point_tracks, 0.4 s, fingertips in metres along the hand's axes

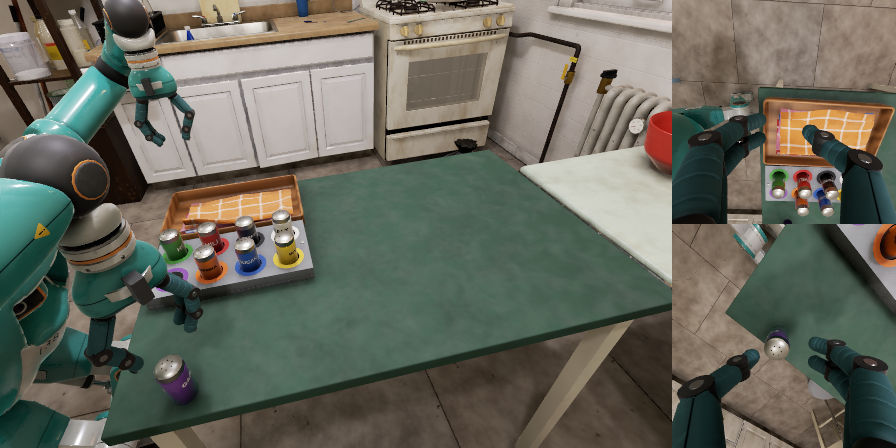R -223 145 438, 6 79 61, 56 -53 64, 54, tips 0 -36 145, 12 35 147, -12 35 147. L -372 -200 787, 7 79 61, 98 -18 12, 40, tips 0 29 145, 12 -28 147, -12 -28 146. Base. Camera 480, -6 -79 -61
0: (116.9, 271.2, 0.365)
1: (131.7, 361.0, 0.415)
2: (183.1, 317.5, 0.462)
3 thumb: (0.000, -0.036, 0.145)
4 index: (0.012, 0.035, 0.147)
5 middle: (-0.012, 0.035, 0.147)
10: (150.2, 79.6, 0.713)
11: (184.6, 132.8, 0.790)
12: (157.4, 136.6, 0.783)
13 thumb: (0.000, 0.029, 0.145)
14 index: (0.012, -0.028, 0.147)
15 middle: (-0.012, -0.028, 0.146)
base: (0.000, 0.000, 0.000)

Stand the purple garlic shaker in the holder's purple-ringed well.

0: (122.8, 300.7, 0.370)
1: (136.4, 386.1, 0.420)
2: (187.2, 340.3, 0.467)
10: (150.3, 79.6, 0.713)
11: (184.7, 132.8, 0.790)
12: (157.4, 136.6, 0.783)
13 thumb: (0.000, 0.029, 0.146)
15 middle: (-0.012, -0.028, 0.147)
